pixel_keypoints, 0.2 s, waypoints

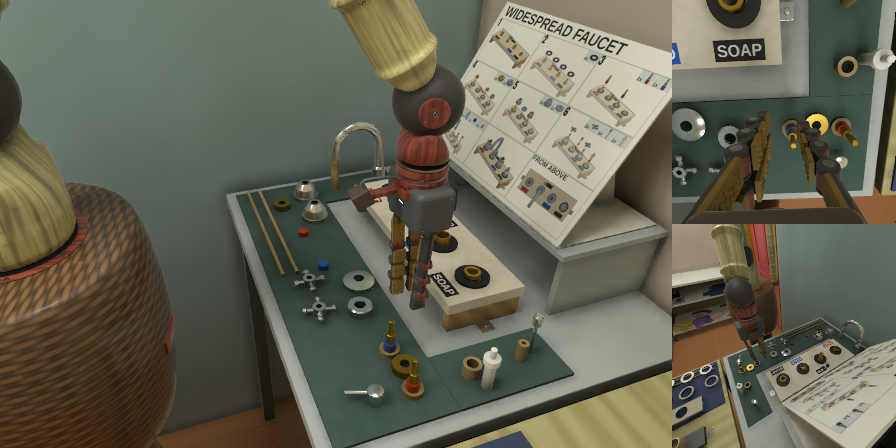R 107 91 755, 1 83 55, 33 52 -79, 28. Camera 599, -1 -84 -55

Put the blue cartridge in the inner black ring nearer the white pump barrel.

R565504482553595483566626482
